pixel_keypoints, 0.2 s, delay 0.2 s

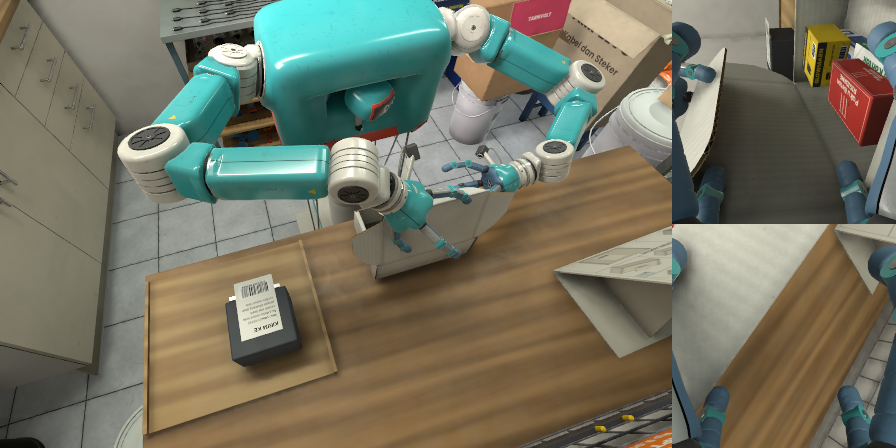R 173 1 573, 70 33 63, 28 69 -67, 123, tips 0 -72 122, 66 0 123, 0 65 123, -66 0 123. L 253 -56 690, -94 35 3, -6 -24 97, 122, tips 0 66 124, 65 0 123, 0 -70 122, -64 0 124. Base. Camera 1488, -4 -53 -85

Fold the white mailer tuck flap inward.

R563475494581473496619558508t500505502i500500500m500500500r500500500 L670432507605454502631471513t500504498i500500500m500505501r490500497 B500500500
